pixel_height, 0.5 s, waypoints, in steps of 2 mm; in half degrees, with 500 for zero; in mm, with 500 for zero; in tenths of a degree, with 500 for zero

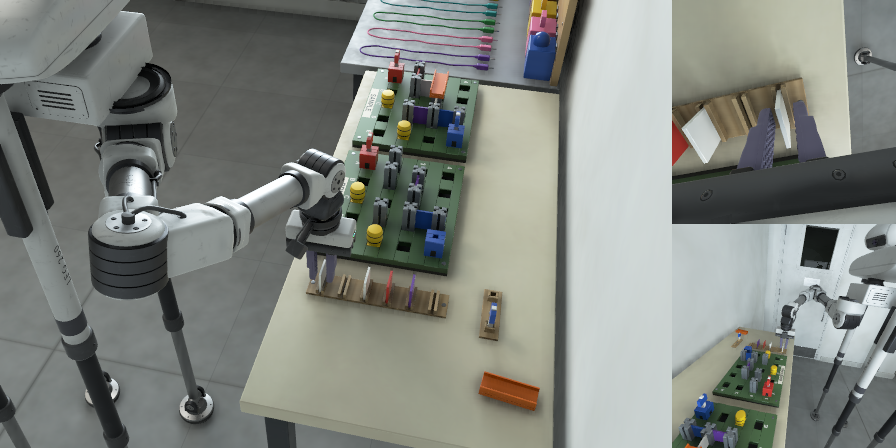R -25 950 885, 0 100 -1, -97 0 23, 20. Base. Camera 1807, 0 69 73, 100 0 0

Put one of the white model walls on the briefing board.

R321272428500500500480 B500500500
